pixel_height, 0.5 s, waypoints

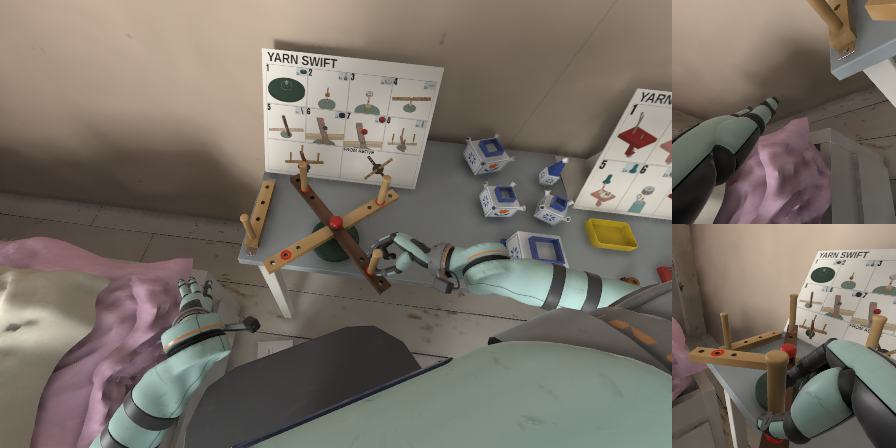R 99 556 228, -68 71 -19, -36 -9 93, 14, tips 13 21 105, 13 59 106, 6 36 61. L -238 619 131, -11 99 -9, 57 -1 -82, 25, tips 47 -87 63, 23 -121 81, 4 -129 85. Base. Camera 671, 3 87 49, 100 -4 0

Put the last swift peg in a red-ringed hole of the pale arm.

R384252136500502500503t500499500i500501499m499501501 L204318052500500500499t500500500m500500500 B500500500
